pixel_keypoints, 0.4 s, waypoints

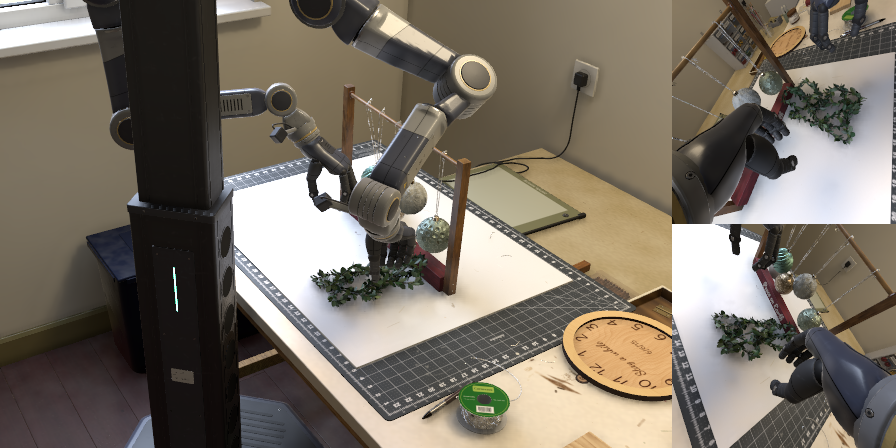R 83 82 1603, -3 85 53, 35 -48 80, 37, tips 15 21 124, 21 73 125, 4 74 125, -12 73 122, -28 76 110. L -15 -47 1801, -4 89 45, -97 -15 21, 34, tips 15 -22 124, 21 -71 126, 4 -71 126, -12 -72 122, -27 -74 109. Camera 1088, 3 -86 -51

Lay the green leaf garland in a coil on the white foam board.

R539475513534567515535544512t500501500i500499500m500498500r500499500l500498500 L494387500481463500503468500t499500500i500500500m500500500l500500500
